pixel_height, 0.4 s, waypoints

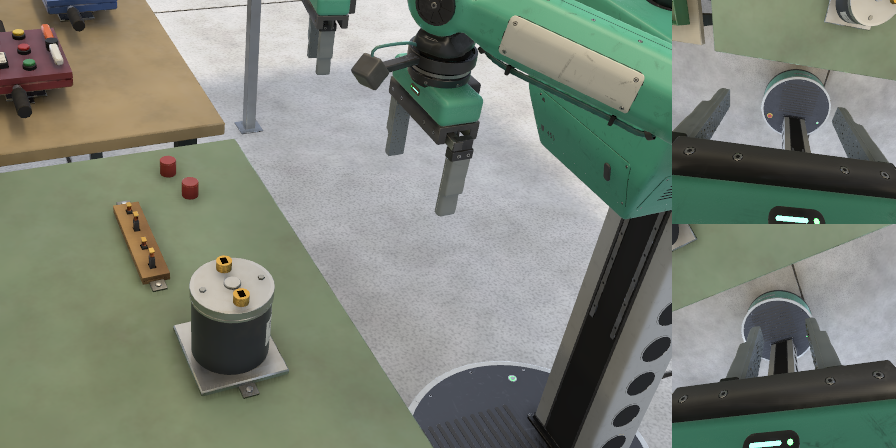R 32 587 1195, 0 100 0, -25 0 97, 45. L 144 514 788, 0 100 0, -40 0 92, 110. Camera 914, 6 60 80, 100 -10 0

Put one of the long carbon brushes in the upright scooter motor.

R262092268500547501485 L419172400500500500500
